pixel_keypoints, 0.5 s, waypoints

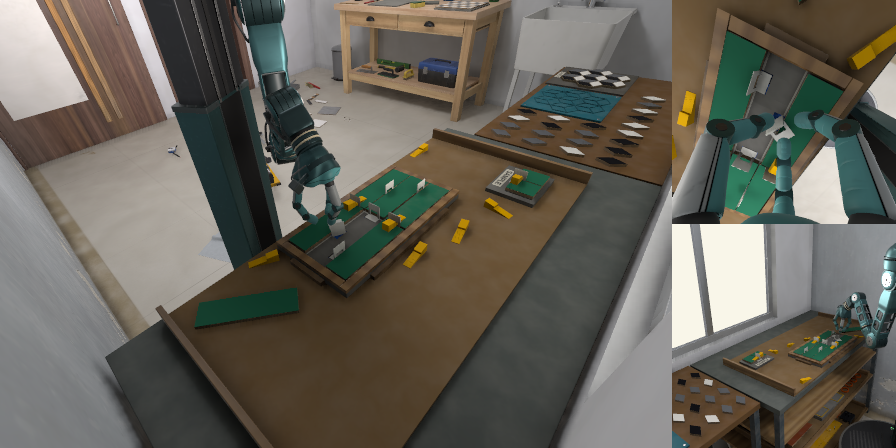R -26 -19 757, 14 83 54, -64 -35 69, 29, tips 0 -22 152, 20 12 152, -20 12 151. Base. Camera 563, -7 -77 -64

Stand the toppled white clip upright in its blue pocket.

R487401528504481521490469528t500498501i501501501m499500501 B500500500
